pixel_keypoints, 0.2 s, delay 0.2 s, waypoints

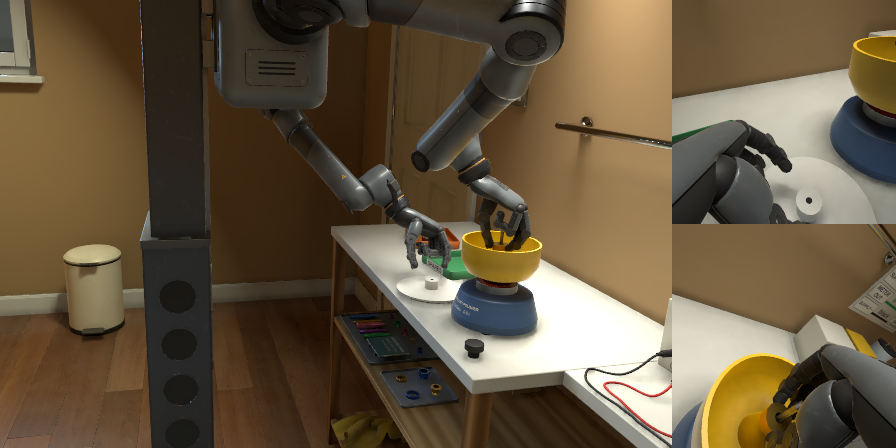R 320 36 1177, -3 97 26, 94 12 -32, 23, tips 16 26 123, 25 67 125, 6 63 124, -14 43 56. L 211 88 1376, 3 95 -30, -97 -5 -24, 34, tips 17 -12 124, 27 -80 125, 6 -44 75, -13 -40 66. Base. Camera 1248, 3 -97 -25

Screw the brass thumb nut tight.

R668435503650524500675527504t500497500i500503500m500503500r500500500 L587482500579556500604557501t500500500i500500500m500500501r500500499 B500500500
